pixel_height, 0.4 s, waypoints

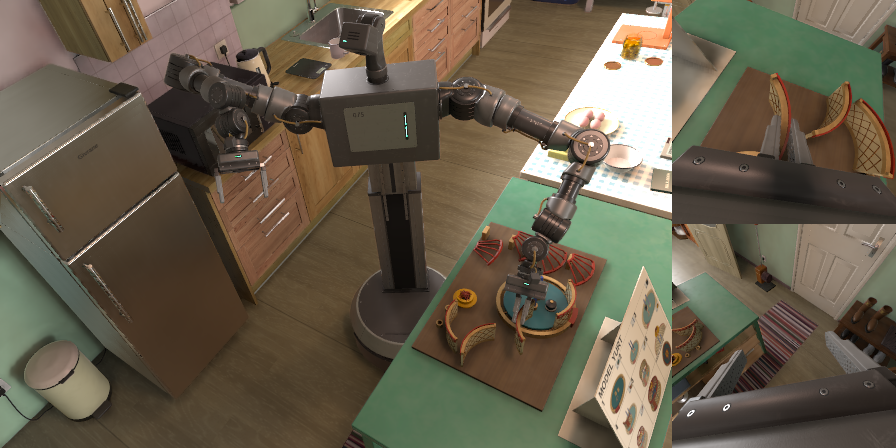R -399 900 1058, 7 64 -77, -94 -21 -27, 110. L 329 1301 844, -31 71 -63, -90 0 44, 11. Base. Camera 1437, -11 70 71, 99 15 0

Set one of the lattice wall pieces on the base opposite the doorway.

R243195537 L508284133501506500489 B500500500
